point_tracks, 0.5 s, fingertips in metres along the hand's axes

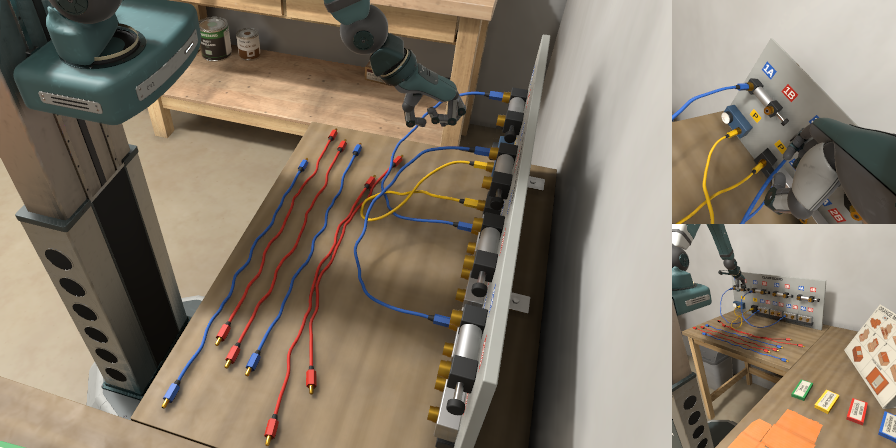R 176 -174 1074, 9 69 72, 99 0 -12, 12, tips 17 28 106, 18 66 108, 6 44 74. Base. Camera 874, 0 -71 -71
0: (434.2, 69.2, 0.988)
1: (423.1, 127.4, 1.076)
2: (441.1, 127.0, 1.072)
3 thumb: (0.017, 0.028, 0.106)
4 index: (0.018, 0.066, 0.108)
5 middle: (0.006, 0.044, 0.074)
base: (0.000, 0.000, 0.000)

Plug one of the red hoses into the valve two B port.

0: (416.7, 66.1, 1.052)
1: (413.6, 128.3, 1.121)
2: (429.8, 124.1, 1.124)
3 thumb: (0.017, 0.027, 0.107)
